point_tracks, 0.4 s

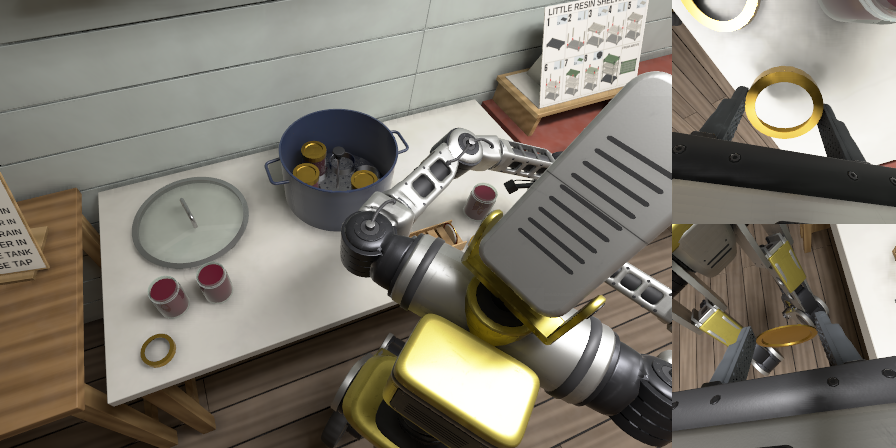R 362 177 906, -67 61 42, -36 -76 54, 64. L 515 -7 1085, -1 58 81, 34 -76 55, 73. Base. Camera 931, 2 -58 -81
0: (539.5, 270.9, 0.857)
1: (503.9, 316.7, 0.884)
2: (482.7, 284.9, 0.929)
10: (541.8, 191.9, 0.988)
11: (524.1, 207.7, 1.111)
12: (521.4, 233.5, 1.059)
base: (0.000, 0.000, 0.000)

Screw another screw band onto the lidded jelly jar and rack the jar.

0: (543.6, 256.9, 0.843)
1: (506.0, 300.4, 0.888)
2: (485.7, 269.4, 0.920)
10: (522.6, 158.7, 0.934)
11: (505.9, 180.4, 1.055)
12: (502.6, 203.7, 1.008)
